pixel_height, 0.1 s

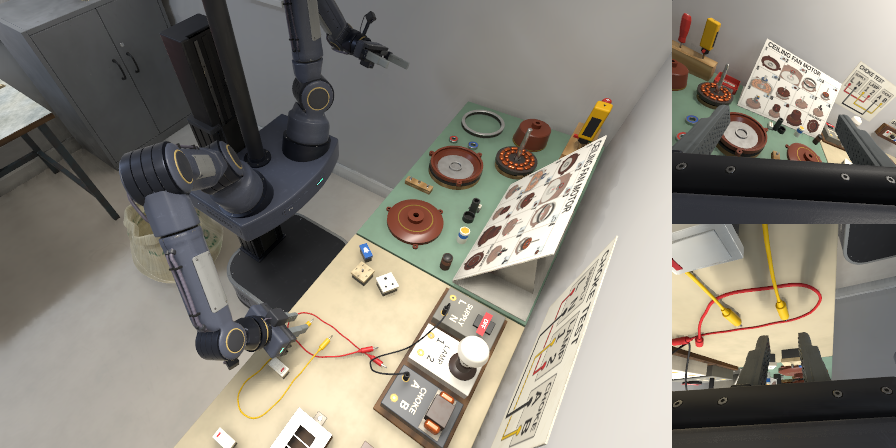R -124 816 348, 50 74 45, -67 0 74, 29. L 153 593 1066, 72 7 -69, -60 -43 -67, 110. Base. Camera 876, -3 79 61, 100 4 0

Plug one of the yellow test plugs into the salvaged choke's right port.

R298322055 L394063283 B500500500
